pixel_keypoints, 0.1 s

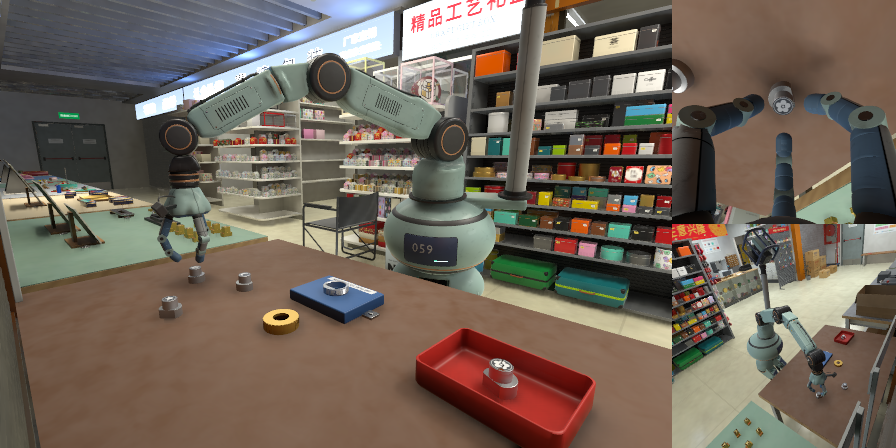R -321 66 763, 1 98 20, -77 -12 63, 44, tips 0 -30 146, 26 15 147, -26 15 147. Base. Camera 280, -1 -98 -20

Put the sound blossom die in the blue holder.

R351463499363547502350540496t500503500i498499500m502499500 B500500500
